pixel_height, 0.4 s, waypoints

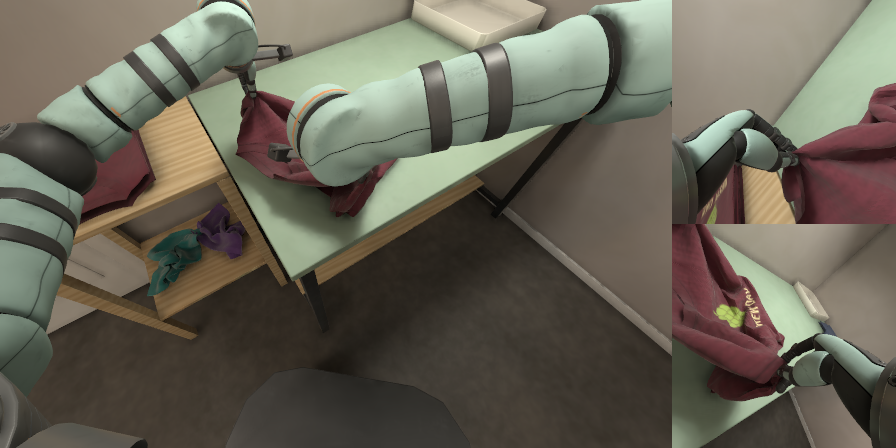R 27 339 308, 3 100 7, 42 -7 91, 0, tips 13 49 100, 18 58 105, 5 29 100. L -193 334 550, -5 99 12, 38 13 -91, 0, tips 13 -31 105, 18 -42 105, 3 -42 106. Base. Camera 477, -3 85 53, 100 3 0

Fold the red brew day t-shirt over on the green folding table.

R361165165501500499500t503519487i498481494m500499499 L239072168505509502500t505464480i497522487m501512493 B500500500
